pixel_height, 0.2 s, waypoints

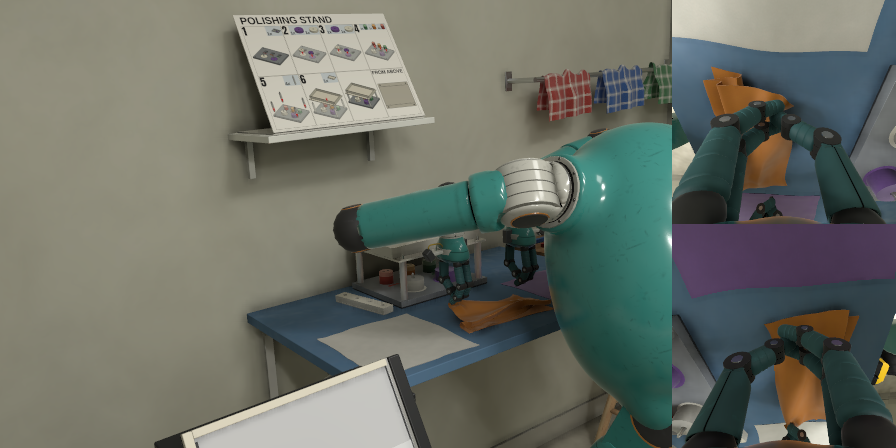R 416 508 1550, 0 100 0, 48 0 -88, 0, tips 0 6 140, 12 2 143, -12 5 144. L 238 508 1453, 1 100 0, -52 0 85, 0, tips 0 -7 141, 12 -8 144, -12 -4 144. Base. Camera 558, -2 21 98, 100 7 0

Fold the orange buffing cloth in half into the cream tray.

R518276058500499500500t500491504i500508504m500506503 L453293059499501500500t500483488i500515493m500514493
